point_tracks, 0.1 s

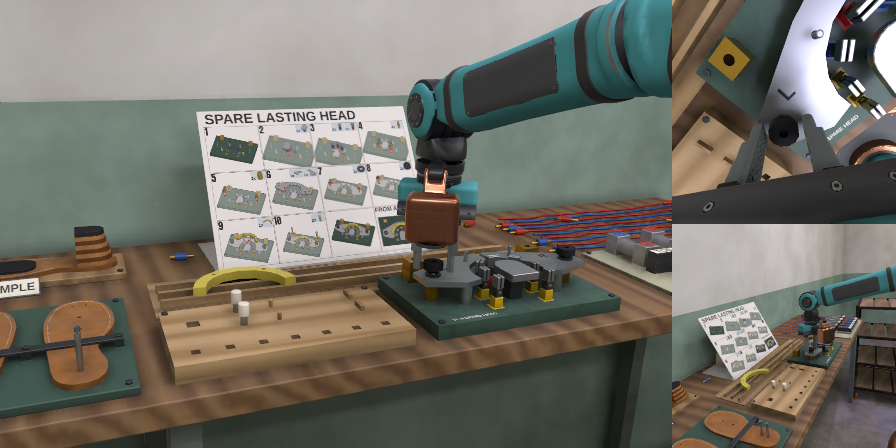R 145 56 972, -2 96 27, 98 7 -20, 38. Base. Camera 379, 2 -96 -28
0: (437.7, 181.4, 0.940)
1: (413.3, 258.8, 0.978)
2: (452.7, 262.1, 0.967)
base: (0.000, 0.000, 0.000)

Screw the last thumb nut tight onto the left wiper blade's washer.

0: (438.0, 181.0, 0.939)
1: (413.4, 258.6, 0.977)
2: (452.8, 261.7, 0.967)
